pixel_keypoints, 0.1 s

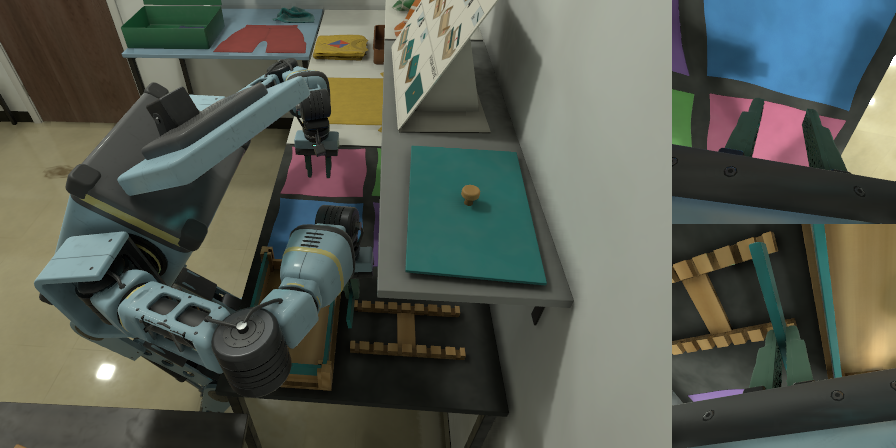R 36 151 1012, 16 73 67, -98 3 19, 7. L -46 -142 1266, 3 72 70, -99 -5 9, 40. Base. Camera 910, -3 -72 -70

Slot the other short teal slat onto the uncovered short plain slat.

R501532497514588498505587498 L480367500
